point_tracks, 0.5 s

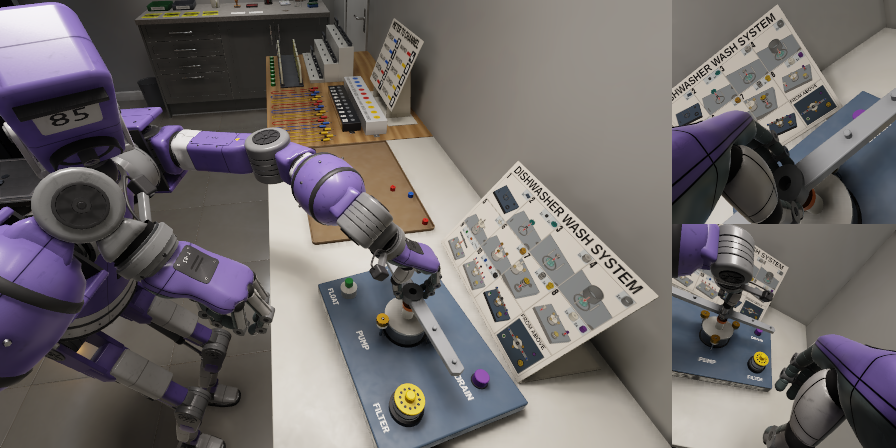R -133 125 460, 0 75 66, 99 6 -8, 39, tips 15 20 125, 24 74 126, 6 74 126, -10 40 66. L 153 134 692, 1 74 67, -98 14 -14, 34, tips 14 -20 124, 24 -70 125, 6 -69 125, -10 -44 56. Base. Camera 730, -1 -75 -66
0: (212.4, 255.3, 0.380)
1: (212.3, 316.0, 0.462)
2: (256.0, 319.8, 0.457)
3: (0.015, 0.020, 0.125)
4: (0.024, 0.074, 0.126)
5: (0.006, 0.074, 0.126)
6: (-0.010, 0.040, 0.066)
10: (421.5, 248.7, 0.612)
11: (399.2, 293.0, 0.689)
12: (424.9, 288.4, 0.696)
13: (0.014, -0.020, 0.124)
14: (0.024, -0.070, 0.125)
15: (0.006, -0.069, 0.125)
16: (-0.010, -0.044, 0.056)
base: (0.000, 0.000, 0.000)

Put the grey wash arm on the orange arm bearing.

0: (212.3, 255.3, 0.380)
1: (212.0, 316.0, 0.462)
2: (256.1, 319.8, 0.457)
10: (420.7, 251.8, 0.618)
11: (402.2, 294.8, 0.695)
12: (420.6, 291.5, 0.700)
13: (0.017, -0.042, 0.119)
14: (0.023, -0.058, 0.123)
15: (0.006, -0.059, 0.121)
